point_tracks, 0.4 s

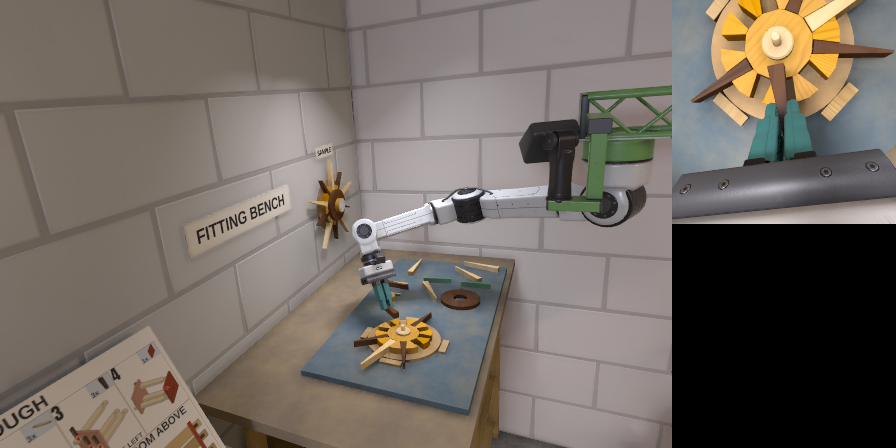R 148 237 1246, 27 95 -17, -91 20 -37, 9. Base. Camera 679, -9 -96 -28
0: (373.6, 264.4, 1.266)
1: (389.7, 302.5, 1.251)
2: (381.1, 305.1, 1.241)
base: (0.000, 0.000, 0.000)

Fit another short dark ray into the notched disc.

0: (369.1, 271.4, 1.274)
1: (384.7, 309.3, 1.260)
2: (379.0, 311.4, 1.252)
